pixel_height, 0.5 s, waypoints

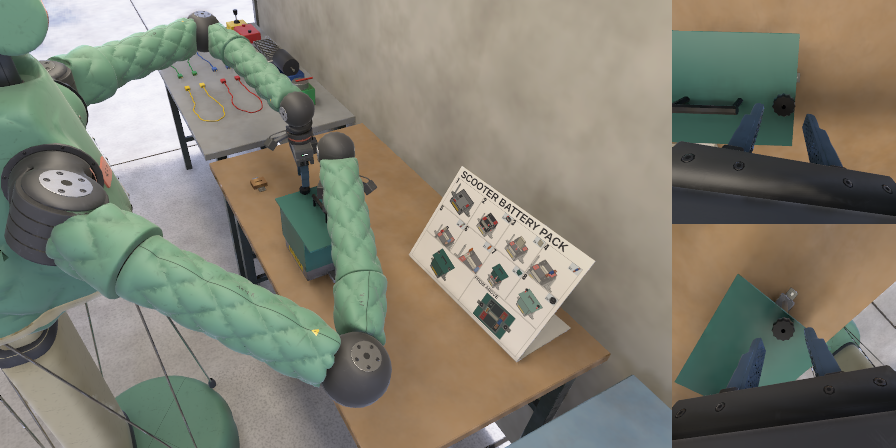R -3 806 936, 1 100 2, -19 2 -98, 48. L -98 805 1126, 2 100 -1, -25 2 97, 48. Base. Camera 1018, -1 66 75, 100 1 0

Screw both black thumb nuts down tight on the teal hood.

R330217275524500495500 L281152275490500478500 B500500500
